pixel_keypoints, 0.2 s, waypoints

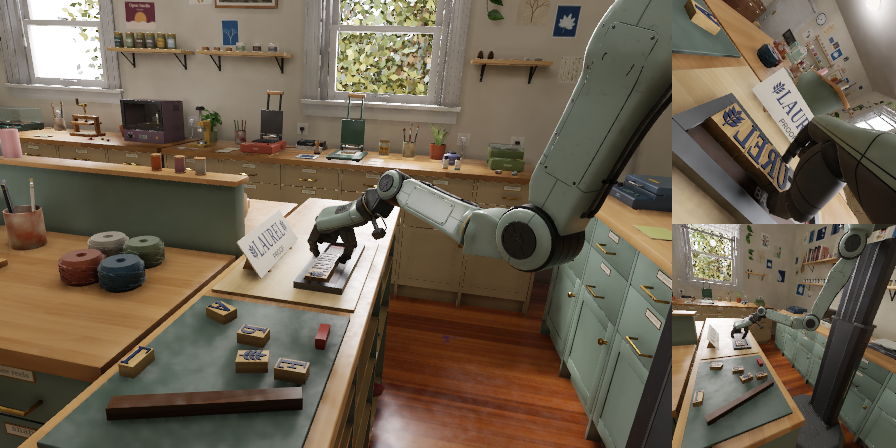R -17 77 1078, -12 76 63, -96 -26 13, 31, tips 18 21 148, 19 89 150, 8 54 76, -14 52 67. Base. Camera 1305, 4 -95 -31

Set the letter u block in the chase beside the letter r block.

R497489500503549500481539501t500495500i500505500m500500501r500499501 B500500500
